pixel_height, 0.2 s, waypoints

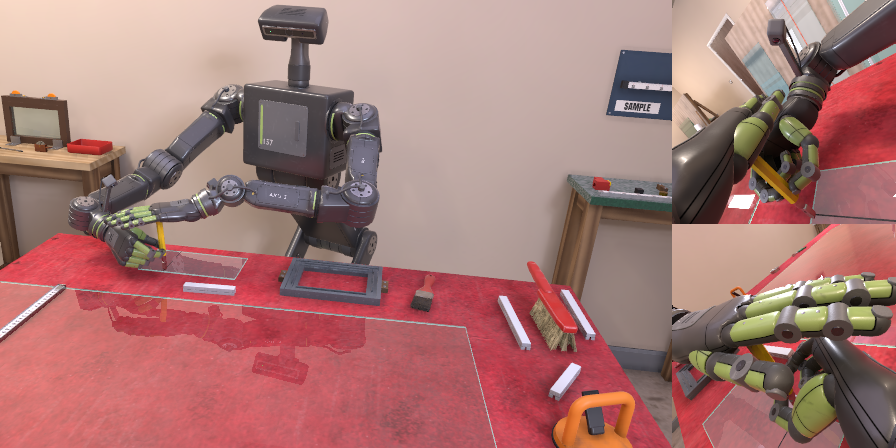R -355 544 1208, 89 40 22, 25 -2 -97, 3, tips 18 33 107, 19 58 108, 6 46 62, -10 43 56, -22 42 51. L -391 525 1208, -44 89 -15, 84 46 28, 29, tips 56 -104 74, 26 -143 97, 5 -153 102, -18 -145 98, -40 -123 86. Base. Camera 593, 2 35 94, 100 -7 0

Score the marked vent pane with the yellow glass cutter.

R164252049500500500497t500504498i501494497m500500500r500499500l500500500 L149244066500500500501t500501501i500500500m500500500r500500499l500500500 B500500500
